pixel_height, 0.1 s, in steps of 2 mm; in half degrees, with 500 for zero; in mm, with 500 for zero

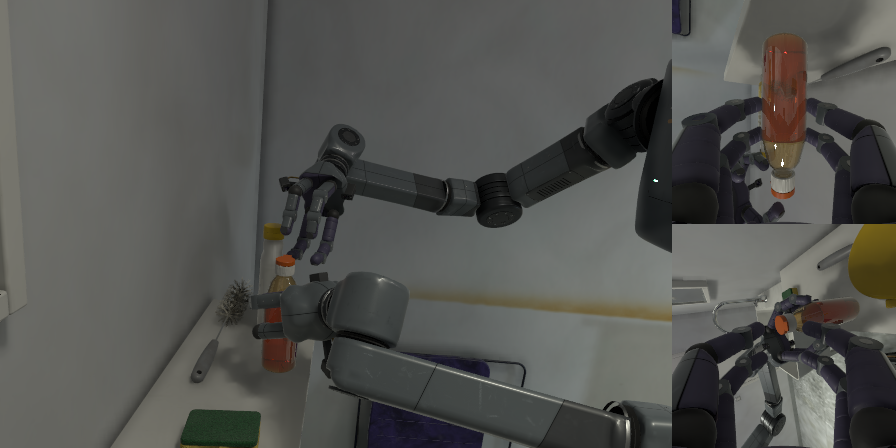R -37 230 801, -21 55 -81, 14 84 53, 47, tips 22 -33 176, 22 33 176, -22 33 176, -22 -33 176. L -59 340 760, -46 41 79, -87 -1 -50, 50, tips 22 34 175, 22 -35 175, -22 -34 175, -22 34 175. Camera 1375, 2 23 97, 100 -9 0

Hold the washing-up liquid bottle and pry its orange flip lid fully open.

R302241573500500500501t500500500i500500500m500500500r500500500 L283314515500502500485t500486496i500519495m500522494r500477493
